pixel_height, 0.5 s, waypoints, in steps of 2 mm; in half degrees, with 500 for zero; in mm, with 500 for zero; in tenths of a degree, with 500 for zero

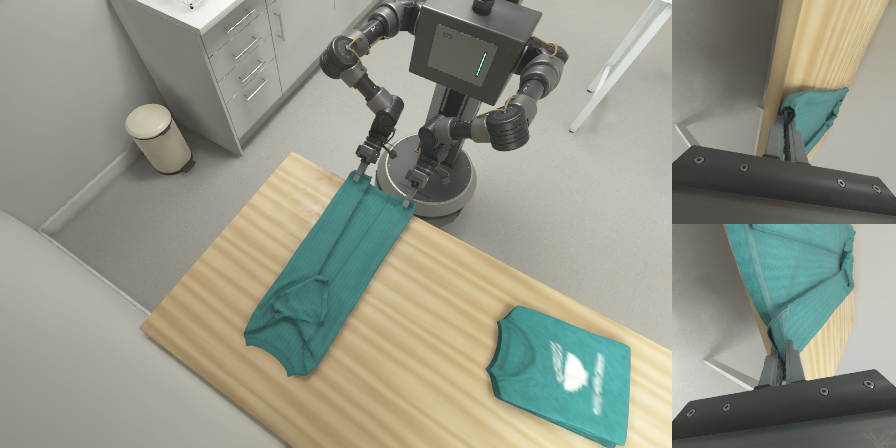R 65 1133 770, -43 59 -68, -32 -81 -50, 6. L 233 1134 664, -43 59 -68, -32 -81 -50, 4. Base. Camera 1937, -1 89 46, 100 1 0

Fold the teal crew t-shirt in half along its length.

R357173414510500495497 L407198414509500494501 B500500500
